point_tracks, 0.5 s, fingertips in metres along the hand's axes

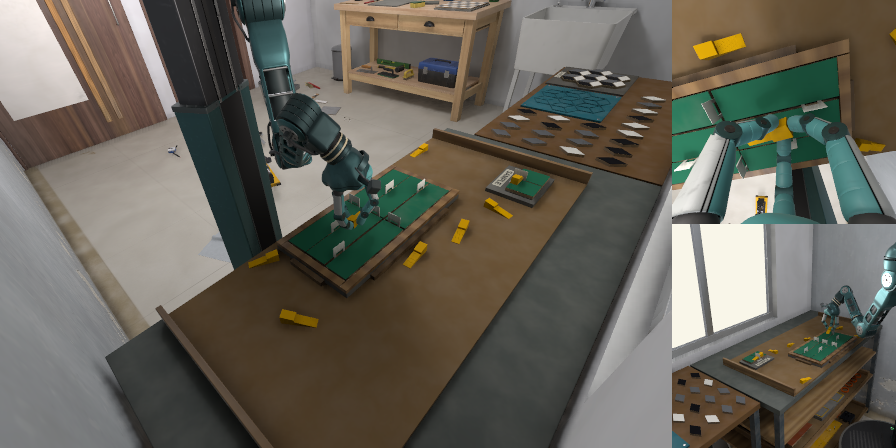R 34 -9 730, 12 80 58, -99 11 5, 15, tips 0 -16 153, 11 7 152, -16 9 152. Base. Camera 563, -7 -77 -64
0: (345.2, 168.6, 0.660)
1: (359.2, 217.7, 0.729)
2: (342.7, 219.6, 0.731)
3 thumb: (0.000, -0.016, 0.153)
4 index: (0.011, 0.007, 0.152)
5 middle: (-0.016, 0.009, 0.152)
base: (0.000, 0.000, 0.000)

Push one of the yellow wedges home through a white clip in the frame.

0: (329.8, 168.2, 0.748)
1: (338.2, 210.9, 0.824)
2: (330.2, 210.2, 0.829)
3 thumb: (0.000, -0.005, 0.148)
4 index: (0.003, 0.003, 0.148)
5 middle: (0.001, 0.003, 0.143)
